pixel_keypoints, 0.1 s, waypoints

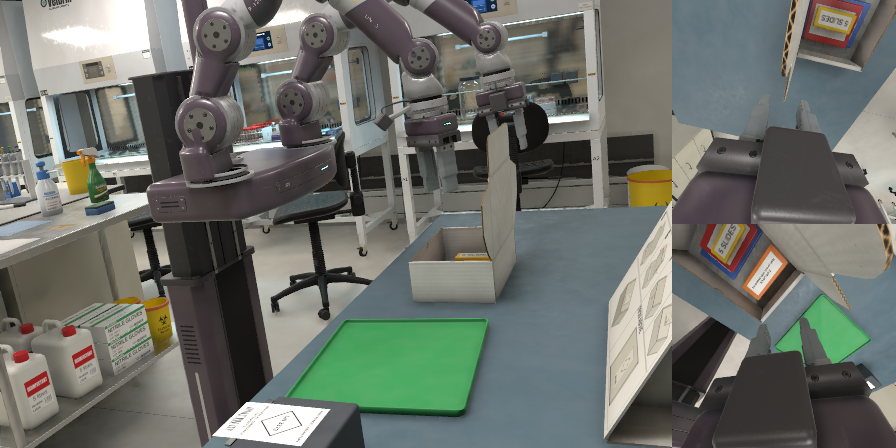R 187 -70 1191, 19 96 20, 48 9 -87, 43. L 366 -165 1398, 24 95 19, -89 14 44, 40. Base. Camera 461, -14 -96 -23

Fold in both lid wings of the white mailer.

R615326447611433440646426455 L661298500658386500687377500 B500500500
